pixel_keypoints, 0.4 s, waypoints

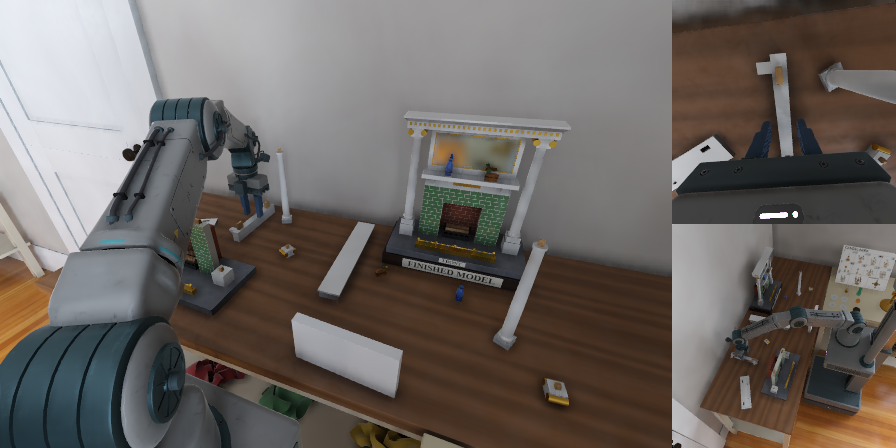R -252 -38 983, 3 85 52, 92 18 -35, 36. Base. Camera 525, -2 -85 -52

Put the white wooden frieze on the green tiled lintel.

R412441518412491517426497517
